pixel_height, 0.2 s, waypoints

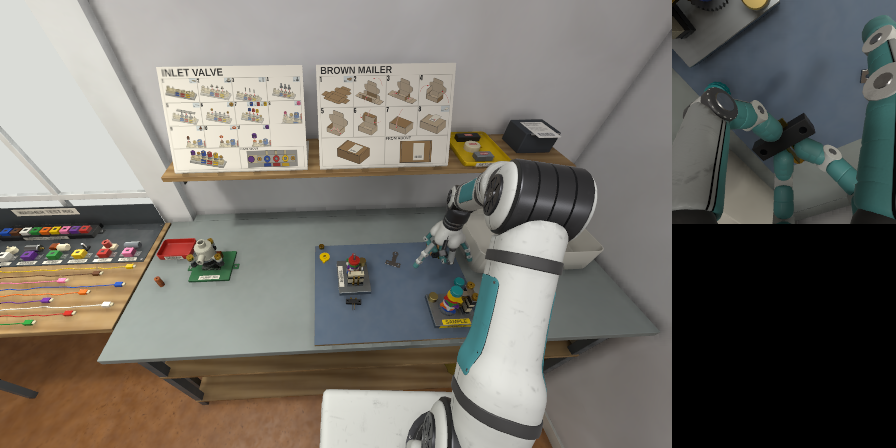R 357 728 579, 0 100 0, -14 0 99, 18, tips 0 -16 131, 94 -31 143, 10 14 132, -11 14 132, -95 -31 142. Base. Camera 857, 0 71 71, 100 0 0

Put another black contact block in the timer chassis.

R426252152500502500485t500502499i496502502m497498498r503498498l504502502 B500500500
